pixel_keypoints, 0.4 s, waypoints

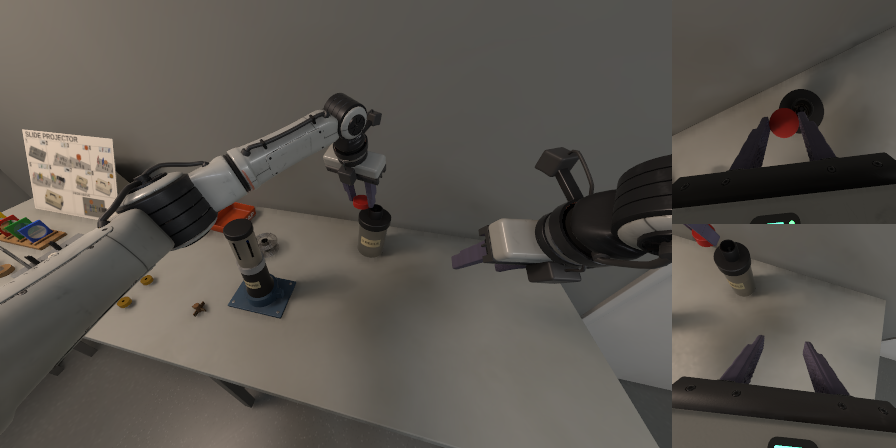R 261 71 407, 3 33 95, 100 5 -5, 66. L 71 -69 613, 22 45 87, 85 34 -39, 48. Base. Head 7 41. Camera 553, 0 -75 -66

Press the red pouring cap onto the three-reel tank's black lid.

R693535500 L528419505542468507523458500 B500500500
